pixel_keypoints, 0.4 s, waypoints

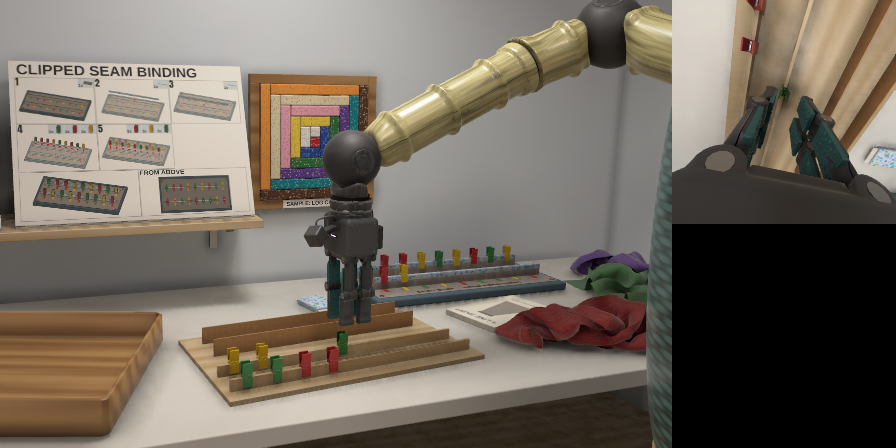R 20 131 1126, -2 98 19, -45 -18 88, 28. Base. Camera 1200, 2 -98 -19

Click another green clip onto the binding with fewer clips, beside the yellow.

R512559505518679504504664504 B500500500
